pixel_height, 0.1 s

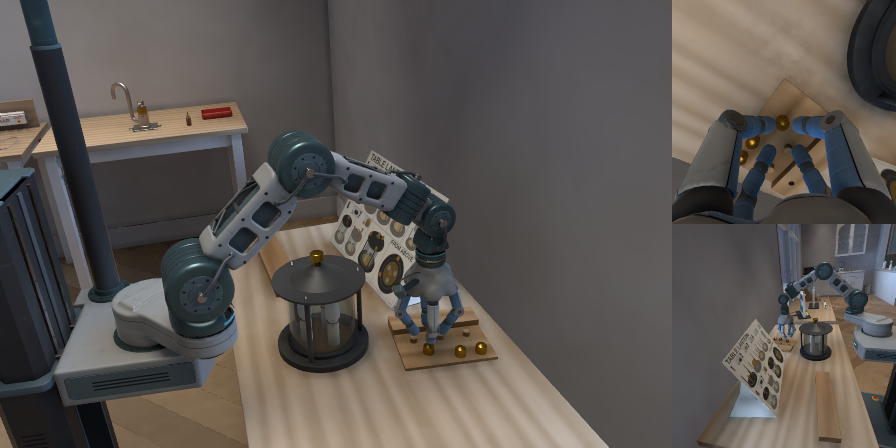R 159 713 978, 0 100 0, 0 0 100, 39, tips 0 -29 158, 28 0 158, 0 29 158, -29 0 158. Base. Camera 785, -2 43 90, 100 5 0

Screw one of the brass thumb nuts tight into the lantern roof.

R427327070500500500500t500500500i500500500m500500500r500500500 B500500500
